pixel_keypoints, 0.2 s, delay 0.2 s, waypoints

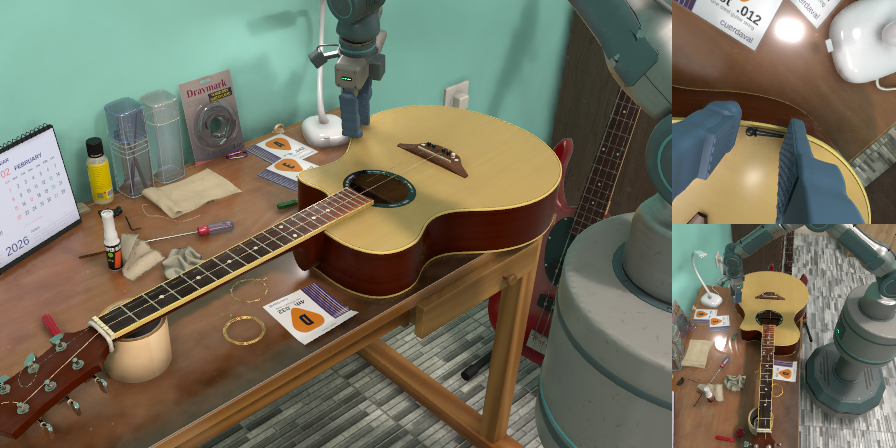R 44 -192 1509, 4 73 68, 34 -65 68, 33. Camera 786, 1 -83 -56

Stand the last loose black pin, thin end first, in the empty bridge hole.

R519247492521343493519326487
